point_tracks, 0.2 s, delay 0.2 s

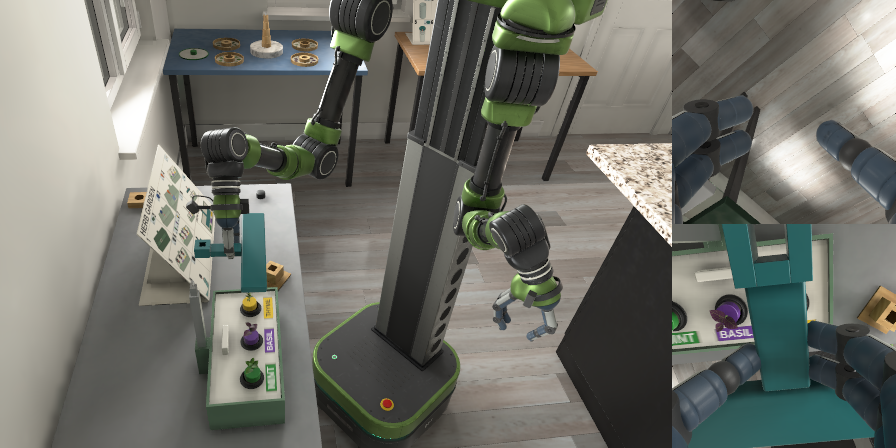R -239 52 1182, -6 76 65, -12 -65 75, 23, tips 0 -21 144, 12 19 146, -12 20 146. L 371 211 1057, -6 76 65, 81 42 -41, 38, tips 0 29 145, 12 -27 146, -12 -27 146. Base. Camera 1916, 6 -77 -64
0: (226.1, 204.6, 1.104)
1: (229.6, 252.6, 1.166)
2: (230.1, 239.5, 1.198)
3: (0.000, -0.021, 0.144)
4: (0.012, 0.019, 0.146)
5: (-0.012, 0.020, 0.146)
10: (535.7, 286.2, 0.980)
11: (531.3, 333.7, 1.045)
12: (503.9, 319.4, 1.069)
13: (0.000, 0.029, 0.145)
14: (0.012, -0.027, 0.146)
15: (-0.012, -0.027, 0.146)
base: (0.000, 0.000, 0.000)

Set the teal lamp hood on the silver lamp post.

0: (215.3, 225.3, 1.021)
1: (219.9, 273.2, 1.088)
2: (220.4, 263.5, 1.109)
3: (0.000, 0.006, 0.131)
4: (0.012, -0.005, 0.136)
5: (-0.012, -0.003, 0.137)
10: (535.9, 286.5, 0.980)
11: (531.4, 333.9, 1.045)
12: (504.0, 319.6, 1.069)
